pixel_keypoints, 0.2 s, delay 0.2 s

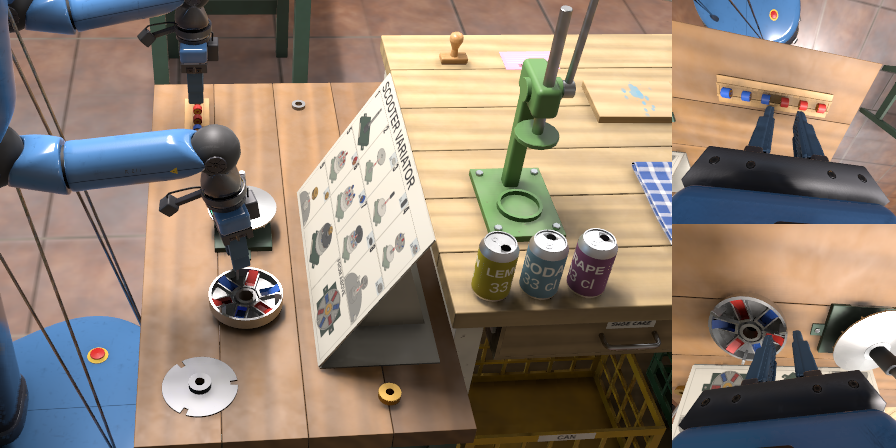R -161 49 1592, 8 71 70, -35 -64 68, 26. L -273 -258 1903, -6 75 66, -10 -67 74, 29. Base. Camera 1169, 6 -75 -66

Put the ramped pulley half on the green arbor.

R390481511405572510398545510 L358222500 B500500500
